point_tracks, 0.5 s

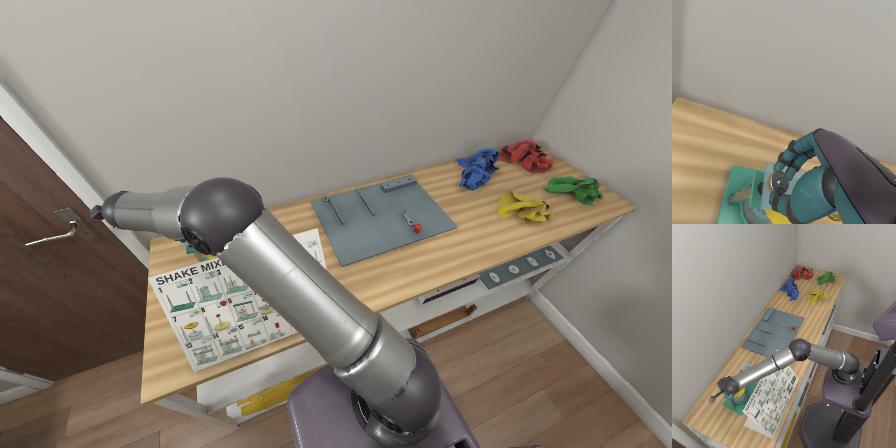R -433 28 781, 0 67 74, 4 -74 67, 19, tips 14 29 124, 24 64 125, 5 62 124, -9 41 57, -21 41 52. Base. Camera 832, 0 -66 -75
0: (164.2, 202.0, 0.693)
1: (180.6, 238.0, 0.768)
2: (186.2, 227.6, 0.794)
3: (0.014, 0.029, 0.124)
4: (0.024, 0.064, 0.125)
5: (0.005, 0.062, 0.124)
6: (-0.009, 0.041, 0.057)
7: (-0.021, 0.041, 0.052)
base: (0.000, 0.000, 0.000)

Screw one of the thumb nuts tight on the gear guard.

0: (163.5, 202.8, 0.691)
1: (180.6, 236.0, 0.774)
2: (185.8, 229.6, 0.789)
3: (0.018, 0.043, 0.121)
4: (0.022, 0.057, 0.123)
5: (0.005, 0.058, 0.123)
6: (-0.010, 0.043, 0.056)
7: (-0.021, 0.041, 0.051)
